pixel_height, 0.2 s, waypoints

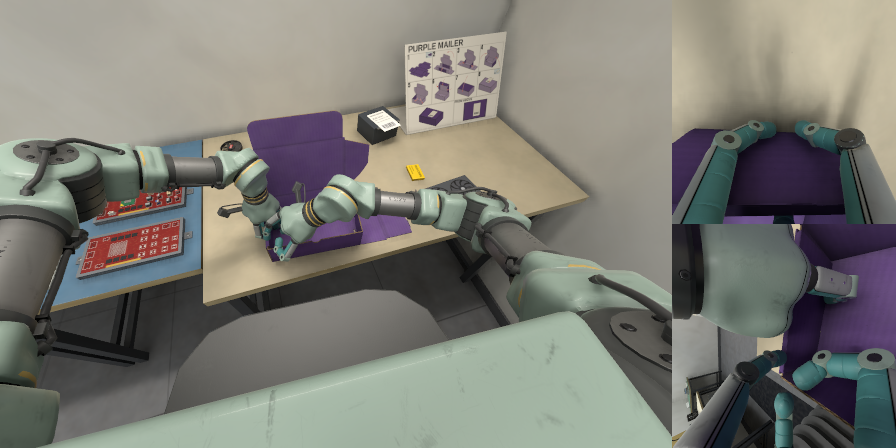R -163 540 334, -74 67 3, 64 72 -25, 13, tips 0 -5 149, 17 9 108, -16 10 108. L -197 613 411, -3 100 5, -74 -5 68, 24, tips 0 23 146, 16 -10 147, -15 -9 142. Base. Head -13 55. Camera 629, 0 82 57, 100 0 0

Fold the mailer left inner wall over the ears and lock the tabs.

R269239081497501494513t500529479i499500500m500500500 L269227012500500500501t500500499i498496501m500499501 B500500500 E501500
